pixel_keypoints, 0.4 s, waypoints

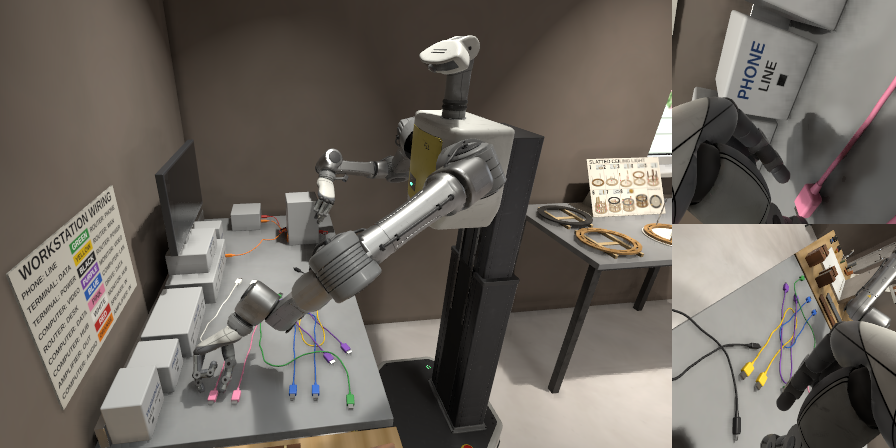R -67 -23 1455, -42 86 29, 23 41 -88, 12, tips 15 31 134, 16 71 135, 7 46 80, -11 43 71. L -297 390 919, 0 99 -14, 100 0 2, 19, tips 15 -26 134, 16 -75 135, 7 -47 80, -11 -43 71. Base. Camera 776, 1 -91 -42

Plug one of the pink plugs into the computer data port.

R495448500481486503482493496t500499500i500500500m500500499r500500500 L381671507388748508368747507t499500500i500500500m500500499r500500499 B500500500
